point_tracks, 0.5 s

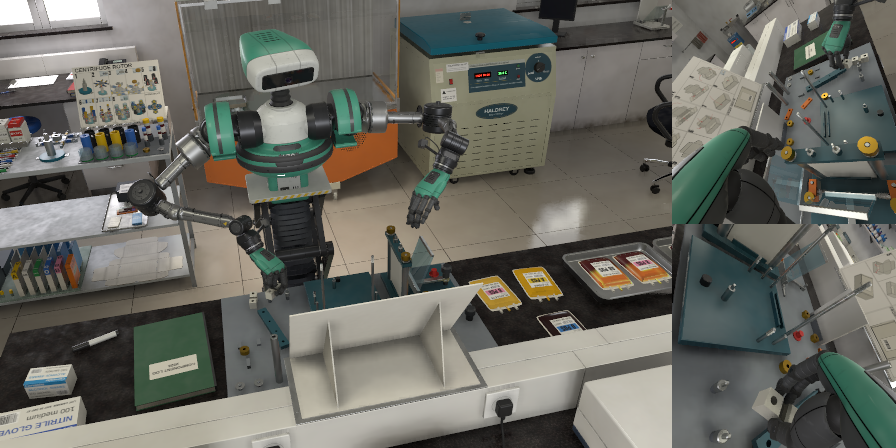R -189 199 1776, -3 92 38, 89 20 -40, 17, tips 15 30 124, 24 62 126, 7 62 125, -10 41 57, -21 40 52. L 256 -29 1699, 5 85 52, 74 -38 55, 96, tips 15 12 123, 21 -106 124, 4 -106 125, -13 -107 122, -28 -104 102. Base. Camera 1187, -4 -85 -52
0: (272.8, 252.9, 1.730)
1: (267.9, 287.0, 1.784)
2: (278.2, 290.0, 1.769)
3: (0.015, 0.030, 0.124)
4: (0.024, 0.062, 0.126)
5: (0.007, 0.062, 0.125)
6: (-0.010, 0.041, 0.057)
7: (-0.021, 0.040, 0.052)
10: (424.3, 176.3, 1.636)
11: (435.8, 205.9, 1.731)
12: (409.6, 220.6, 1.667)
13: (0.015, 0.012, 0.123)
14: (0.021, -0.106, 0.124)
15: (0.004, -0.106, 0.125)
16: (-0.013, -0.107, 0.122)
17: (-0.028, -0.104, 0.102)
base: (0.000, 0.000, 0.000)

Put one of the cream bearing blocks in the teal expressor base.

0: (318.1, 240.2, 1.729)
1: (315.9, 276.2, 1.776)
2: (323.0, 276.6, 1.772)
3: (0.017, 0.048, 0.119)
4: (0.022, 0.051, 0.122)
5: (0.006, 0.053, 0.121)
7: (-0.021, 0.041, 0.052)
10: (424.4, 176.1, 1.636)
11: (435.9, 205.8, 1.731)
12: (409.6, 220.5, 1.667)
